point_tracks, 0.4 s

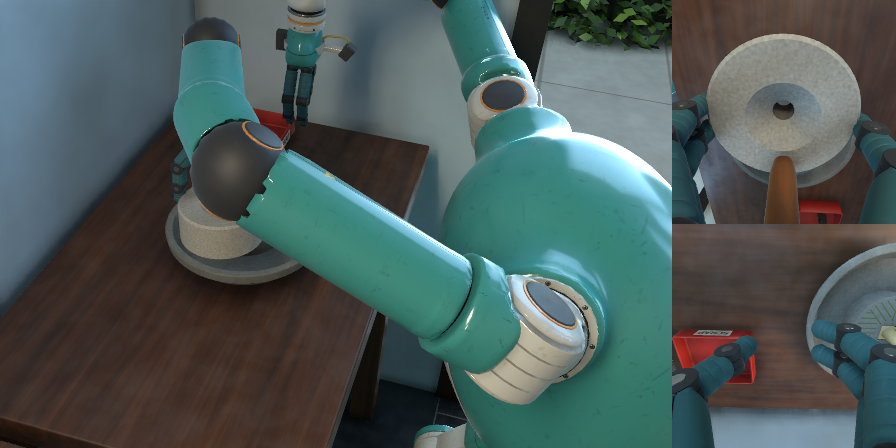R -59 -196 1349, -8 78 62, -19 60 -78, 45, tips 0 -32 145, 12 31 147, -12 31 147. L -162 -31 1132, -3 80 60, -96 -20 21, 110, tips 0 64 147, 12 -64 147, -12 -63 147. Base. Camera 1660, 6 -79 -61
0: (303.9, 40.4, 1.275)
1: (304.4, 97.1, 1.374)
2: (295.7, 115.8, 1.323)
3: (0.000, -0.032, 0.145)
4: (0.012, 0.031, 0.147)
5: (-0.012, 0.031, 0.147)
10: (215.8, 126.6, 1.060)
11: (178.2, 192.1, 1.145)
12: (263.7, 209.8, 1.118)
13: (0.000, 0.064, 0.147)
14: (0.012, -0.064, 0.147)
15: (-0.012, -0.063, 0.147)
base: (0.000, 0.000, 0.000)

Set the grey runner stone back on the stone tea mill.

0: (304.4, 40.3, 1.275)
1: (304.8, 97.1, 1.374)
2: (296.1, 115.8, 1.323)
4: (0.012, 0.030, 0.146)
5: (-0.012, 0.031, 0.146)
10: (233.2, 95.4, 1.118)
11: (200.3, 160.0, 1.203)
12: (272.3, 175.3, 1.178)
13: (0.000, 0.025, 0.146)
14: (0.012, -0.033, 0.149)
15: (-0.012, -0.033, 0.149)
